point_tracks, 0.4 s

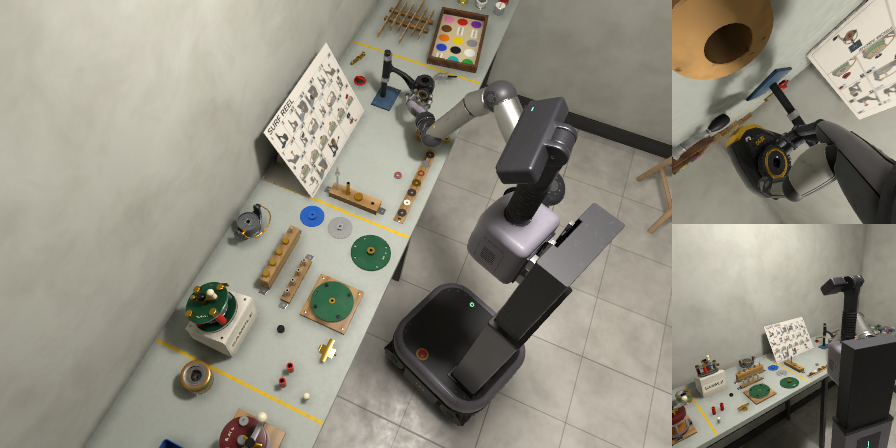R 298 -445 1869, 43 -79 45, -90 -32 29, 41, tips 12 11 104, 20 64 105, 5 65 105, -8 36 47. Base. Camera 1515, 0 -50 -87
0: (408.5, 118.4, 1.815)
1: (429.6, 96.4, 1.860)
2: (412.9, 91.9, 1.878)
3: (0.012, 0.011, 0.104)
4: (0.020, 0.064, 0.105)
5: (0.005, 0.065, 0.105)
6: (-0.008, 0.036, 0.047)
base: (0.000, 0.000, 0.000)

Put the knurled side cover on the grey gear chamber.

0: (408.7, 118.2, 1.815)
1: (431.8, 96.6, 1.858)
2: (411.5, 91.1, 1.879)
3: (0.012, 0.005, 0.104)
4: (0.020, 0.072, 0.105)
5: (0.005, 0.073, 0.105)
6: (-0.008, 0.035, 0.051)
